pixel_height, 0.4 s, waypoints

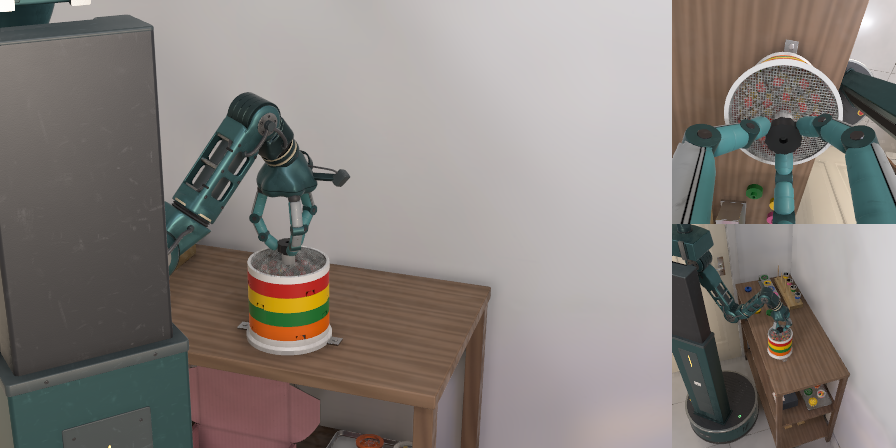R -79 657 1585, 0 100 0, -65 0 -76, 29, tips 0 -24 151, 20 11 152, -20 11 151. Base. Camera 830, 0 37 93, 100 0 0

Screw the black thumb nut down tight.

R287241174500501500506t500497500i502502501m498502501 B500500500
